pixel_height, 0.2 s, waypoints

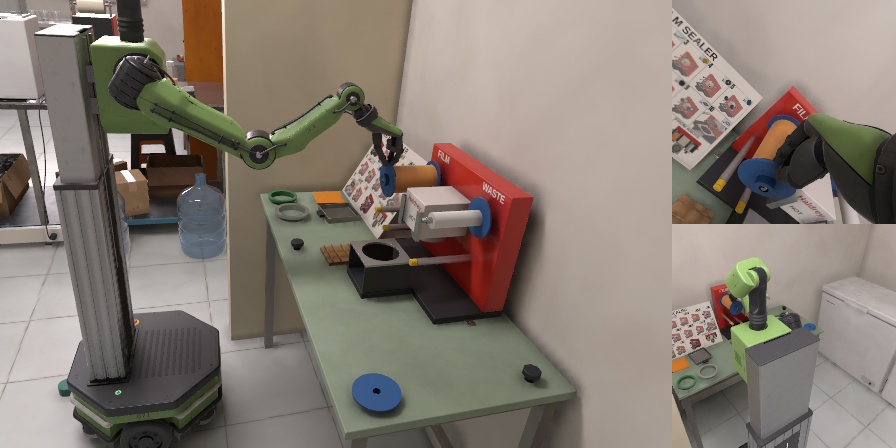R 187 459 1350, 17 98 -13, 94 -12 31, 0, tips 15 38 124, 25 52 126, 7 53 125, -10 43 56. Base. Camera 775, 3 44 90, 100 -8 0

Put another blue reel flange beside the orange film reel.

R387161316500500500500t502515495i497491496m499492496r500500500 B500500500
